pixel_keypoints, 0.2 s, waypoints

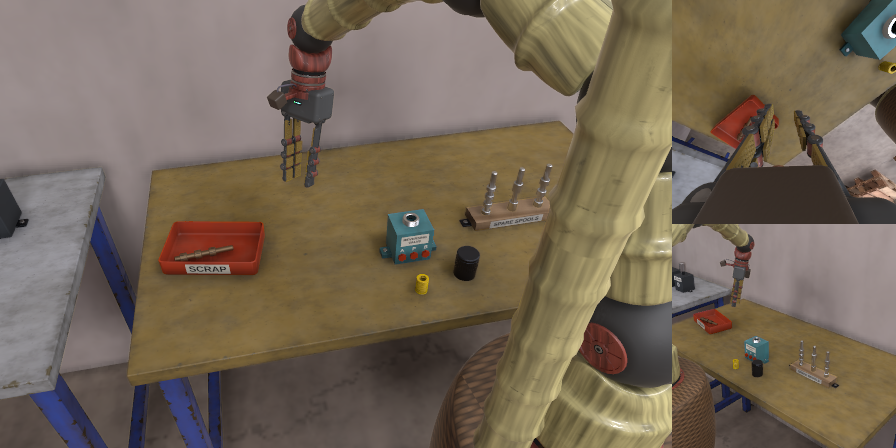R -71 -103 1034, -11 85 51, 80 38 -47, 33. Camera 1610, -2 -76 -65

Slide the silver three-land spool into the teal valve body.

R495331505480411504502422507
